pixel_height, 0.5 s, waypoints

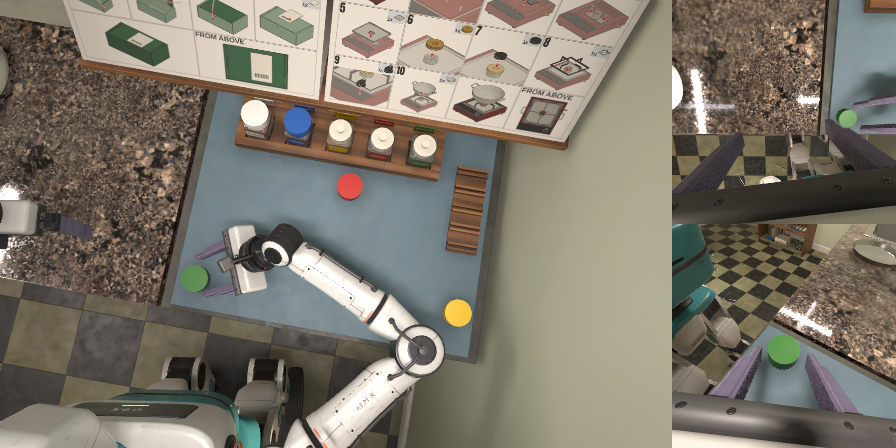R -270 1087 54, -70 69 -17, -24 0 97, 69. L -500 879 120, 0 100 0, 100 0 -2, 128. Base. Camera 1158, 1 99 15, 100 -1 0

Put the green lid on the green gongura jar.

R195278041500500500500 L045230279 B500500500
